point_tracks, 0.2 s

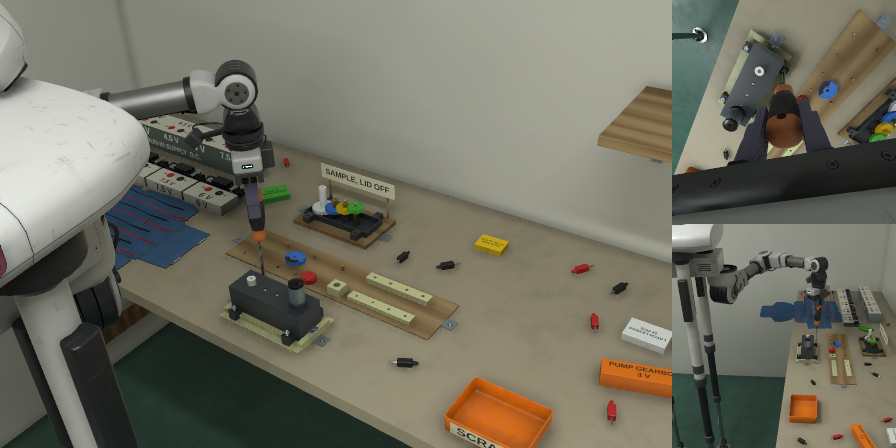R -143 -32 1330, 7 84 54, -14 -53 84, 31. Camera 892, -6 -84 -55
0: (243.8, 142.7, 1.266)
1: (253.7, 212.1, 1.309)
2: (252.1, 197.1, 1.352)

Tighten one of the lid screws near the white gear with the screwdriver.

0: (244.4, 144.1, 1.268)
1: (247.4, 212.0, 1.316)
2: (258.9, 199.9, 1.348)
